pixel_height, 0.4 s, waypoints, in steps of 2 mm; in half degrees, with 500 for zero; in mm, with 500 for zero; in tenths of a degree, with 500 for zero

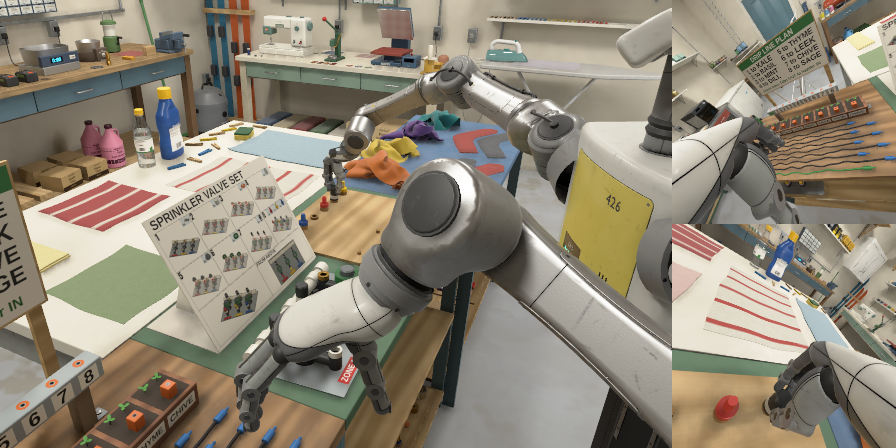R -2 670 1553, 0 100 0, -52 0 85, 22, tips 15 29 135, 26 66 136, 7 67 136, -11 43 71. L -14 388 384, 0 100 0, 100 0 4, 104, tips 9 10 133, 25 -112 135, 7 -113 135, -11 -113 131. Base. Camera 1567, 0 46 89, 100 -1 0

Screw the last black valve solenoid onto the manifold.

R333187448500500500482t503528491i498487495m500490494r500500497 L318397590500500500500 B500501500
